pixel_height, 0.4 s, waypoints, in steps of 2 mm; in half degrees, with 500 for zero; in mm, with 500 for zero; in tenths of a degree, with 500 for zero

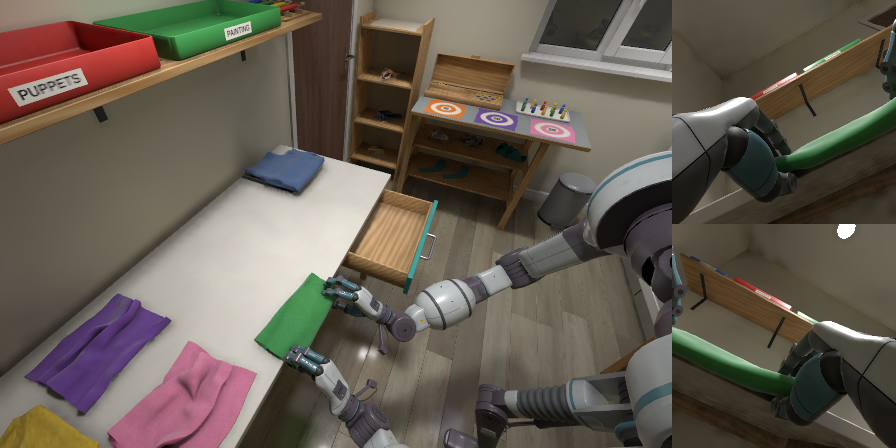R 10 851 576, -94 17 29, -15 -98 9, 35, tips 22 33 153, 30 80 155, 6 96 155. L -77 851 376, -85 17 50, 16 98 -7, 27, tips 21 -34 153, 30 -79 155, 6 -82 155. Base. Camera 1649, 3 68 73, 100 -4 0

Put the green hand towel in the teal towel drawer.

R328294402500500500478t499508500i500491499m500500500 L295356402500500500485t500493500i500508500m500508500
